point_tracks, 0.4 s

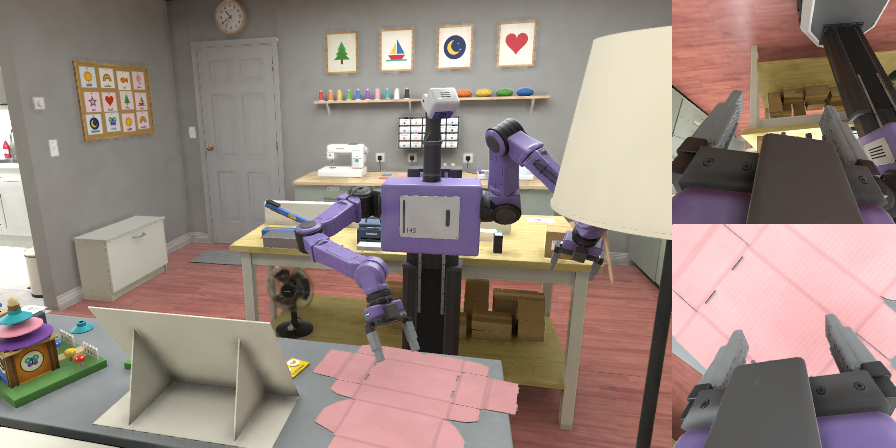R 155 321 1227, 29 91 -31, -89 14 -44, 94. L 682 131 1408, 6 72 69, -89 -26 36, 94. Base. Camera 1465, -2 -97 -25
0: (381.2, 304.7, 1.264)
1: (414.9, 344.8, 1.252)
2: (377.2, 356.2, 1.202)
10: (583.0, 239.2, 1.326)
11: (550.3, 262.5, 1.429)
12: (592.5, 274.2, 1.388)
base: (0.000, 0.000, 0.000)

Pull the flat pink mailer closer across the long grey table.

0: (381.2, 304.7, 1.264)
1: (414.9, 344.8, 1.252)
2: (377.2, 356.1, 1.202)
10: (547.5, 273.6, 1.392)
11: (530.5, 268.5, 1.525)
12: (562.8, 292.0, 1.474)
